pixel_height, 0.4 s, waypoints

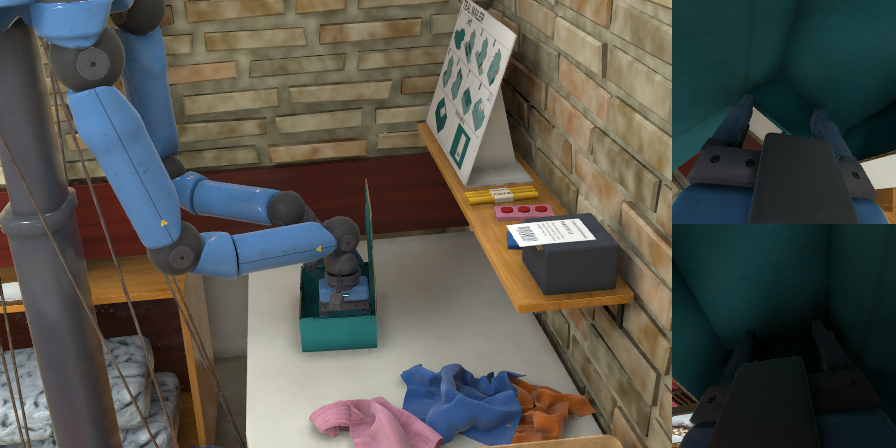R -33 928 1503, 0 100 0, 100 0 3, 70. L -39 874 1687, 45 82 35, -84 53 -15, 78. Base. Camera 946, -2 41 91, 100 6 0

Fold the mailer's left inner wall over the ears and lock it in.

R354335019500500500500 L348268072499501501500 B500500500
